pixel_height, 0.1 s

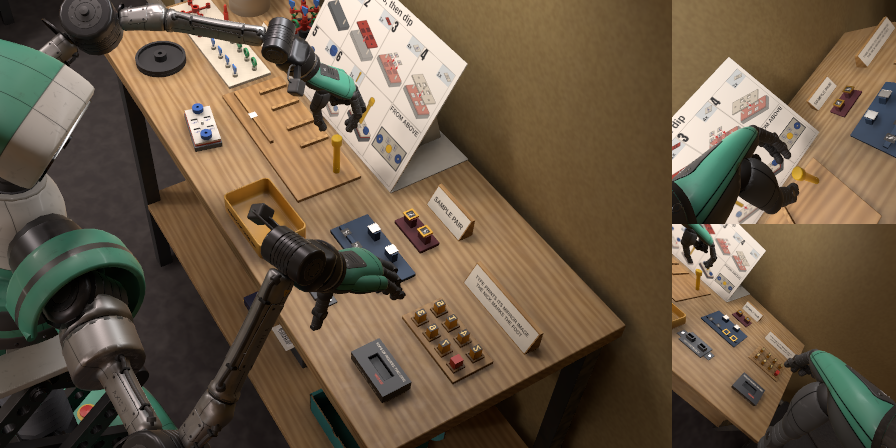R 33 1030 769, 0 100 0, 79 0 61, 96, tips 15 -12 123, 21 106 124, 4 106 125, -13 107 122, -28 104 102. L 15 1158 1288, -1 100 0, -99 -1 -15, 35, tips 15 -22 124, 24 -71 125, 7 -72 125, -10 -40 66, -21 -39 59. Base. Camera 1292, 1 75 67, 100 -1 0

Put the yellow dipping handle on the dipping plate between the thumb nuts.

R349301262 L336124131500499500501t500500500i500499500m500500500r500500500l500500500 B500500500
